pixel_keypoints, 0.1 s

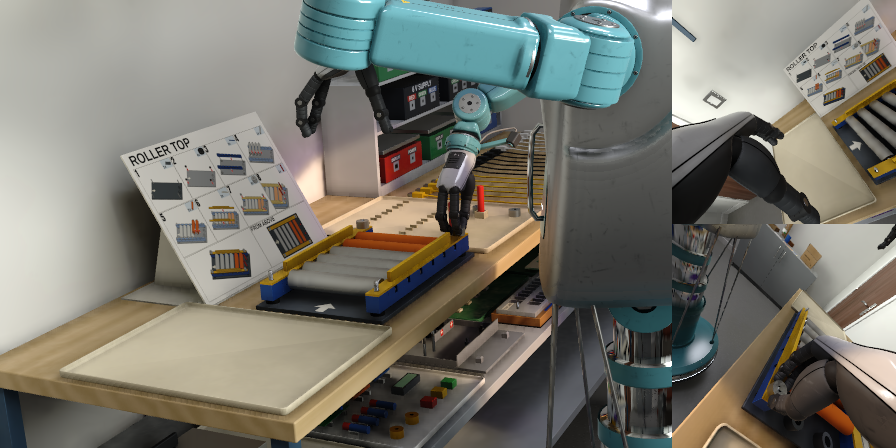R 226 4 2057, 8 96 26, -54 26 -80, 16, tips 14 31 124, 22 62 125, 3 61 125. L 16 -142 1621, 8 96 26, 94 2 -34, 96, tips 15 12 123, 21 -106 124, 4 -106 125. Base. Camera 623, -8 -96 -26

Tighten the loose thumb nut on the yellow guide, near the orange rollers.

R617407500625500496616504504t504521493i498488496m501494497 L504229500548352500473354500 B500500500
